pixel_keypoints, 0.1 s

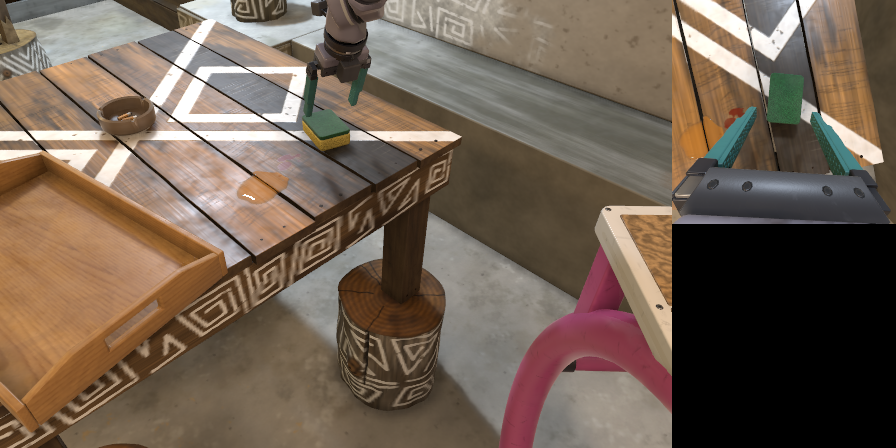R -9 -221 1006, -15 48 86, 90 -29 32, 80. Camera 570, -2 -76 -65

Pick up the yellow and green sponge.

R501265530468343528515325526
